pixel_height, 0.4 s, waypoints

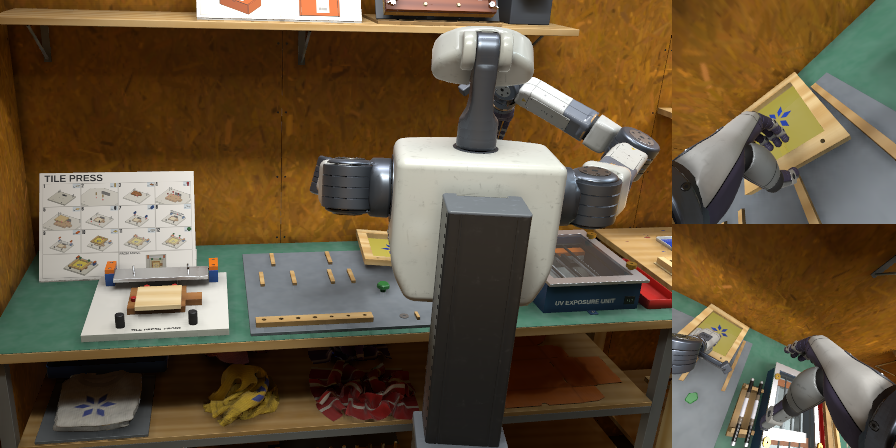R 411 463 1797, 0 100 0, 4 0 100, 96, tips 15 -12 123, 21 106 124, 4 106 125, -13 107 122, -28 104 102. L 236 805 1907, -2 100 1, 8 1 -100, 42, tips 15 -19 124, 21 -76 125, 4 -76 125, -13 -76 122, -28 -78 109. Base. Camera 869, 1 36 93, 100 -4 0

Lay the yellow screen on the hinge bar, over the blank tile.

R486148405 L402259033500500500501t500500500i500500500m500500500r500499500l500500500 B500500500
